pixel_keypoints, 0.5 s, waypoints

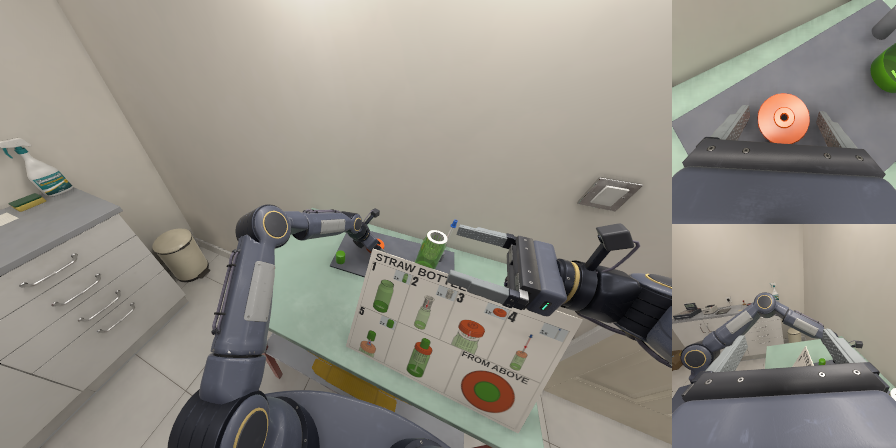R 211 48 377, -87 -27 41, 49 -57 67, 110. L 158 83 898, 53 39 75, 50 58 -65, 98. Base. Camera 687, 0 -75 -67

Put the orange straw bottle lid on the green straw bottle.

R713580500619583500627507500 L525513500543538518533522482
